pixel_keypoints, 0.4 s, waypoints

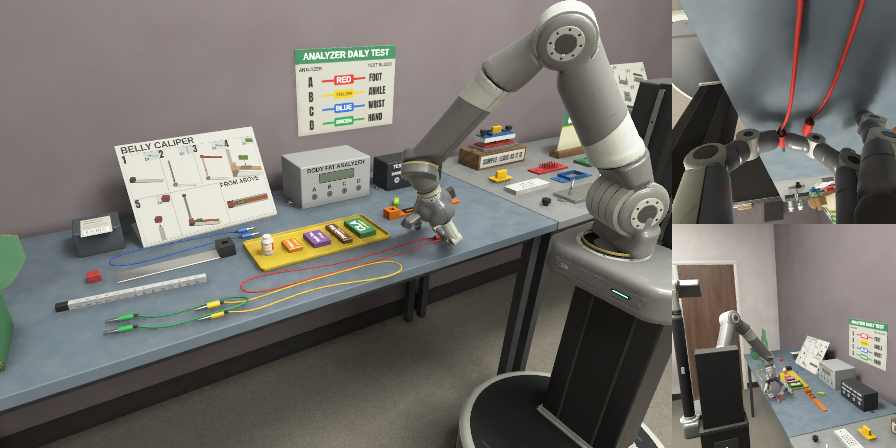R 310 38 1246, 39 65 65, -40 -51 76, 5, tips 0 -18 160, 30 99 174, 0 11 160, -30 95 176. Base. Camera 604, -1 -90 -43

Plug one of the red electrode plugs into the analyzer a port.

R594416482592471489587467481t500521485i500497502m500472481r500500500
